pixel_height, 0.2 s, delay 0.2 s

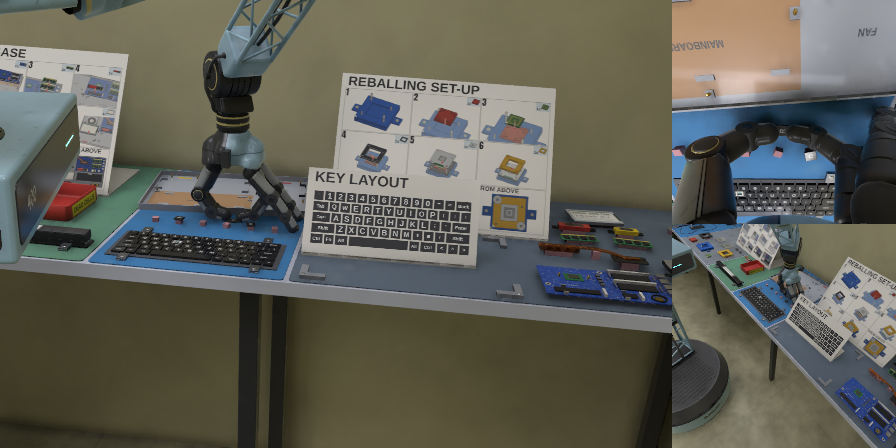R -164 497 1311, 3 100 1, 99 -2 -10, 9, tips 0 -19 158, 30 116 164, 0 13 160, -30 116 164. Camera 501, 2 35 94, 100 -6 0

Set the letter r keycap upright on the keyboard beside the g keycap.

R234216008500500500491t500503499i500494504m500496497r500489507
